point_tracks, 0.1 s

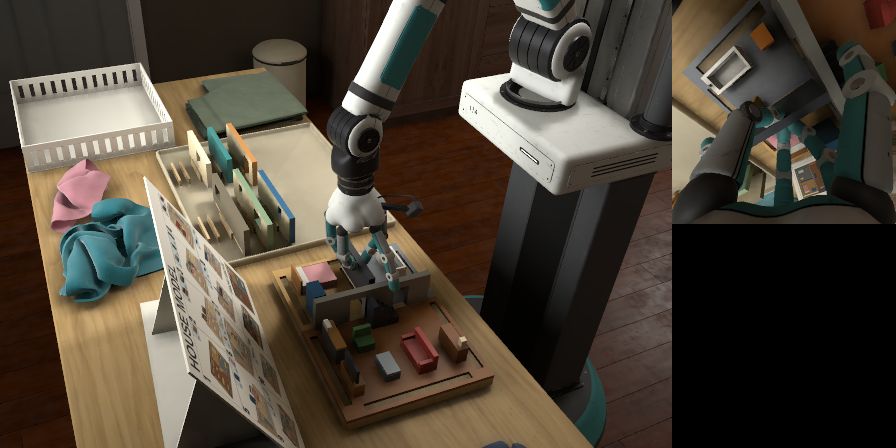R 37 62 1211, 3 82 57, -92 24 -30, 8, tips 0 -13 146, 89 -29 145, 7 9 146, -7 9 146, -100 -33 140. Base. Camera 867, 3 -80 -60
0: (355.1, 200.9, 1.142)
1: (363.3, 256.3, 1.215)
2: (348.5, 260.4, 1.206)
3: (0.000, -0.013, 0.146)
4: (0.089, -0.029, 0.145)
5: (0.007, 0.009, 0.146)
6: (-0.007, 0.009, 0.146)
7: (-0.100, -0.033, 0.140)
base: (0.000, 0.000, 0.000)

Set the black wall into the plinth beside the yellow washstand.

0: (353.5, 198.0, 1.148)
1: (360.4, 255.9, 1.214)
2: (349.9, 258.7, 1.208)
3: (0.000, 0.003, 0.136)
5: (0.003, -0.002, 0.139)
6: (-0.003, -0.004, 0.139)
7: (-0.100, -0.033, 0.141)
